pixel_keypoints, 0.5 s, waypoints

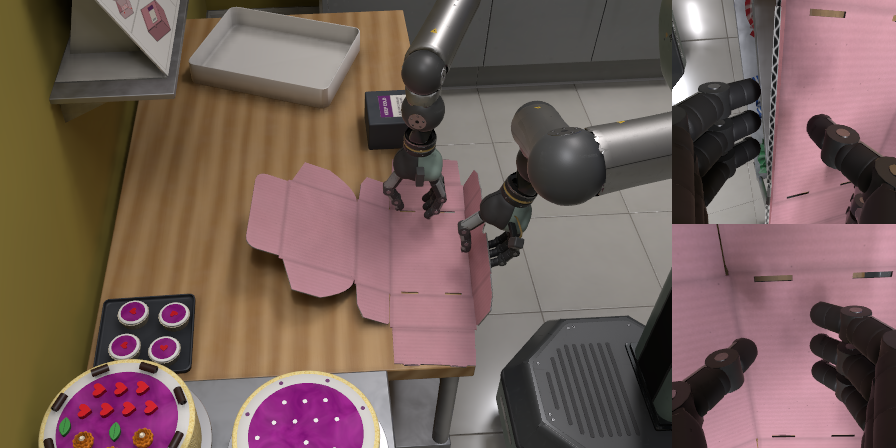R 154 -41 1564, 0 69 73, 100 0 0, 36, tips 0 -28 145, 23 26 147, 0 26 147, -23 27 147. L 270 46 1489, -30 65 70, -95 -24 -19, 31, tips 0 25 145, 23 -24 146, 0 -24 147, -23 -23 146. Base. Camera 1992, -2 -69 -73

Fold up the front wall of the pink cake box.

R581398497564465498589466497t500500500i500500501m500500500r500498500 L674474509628528506655541508t500501500i500500500m500500500r500500500 B500500500
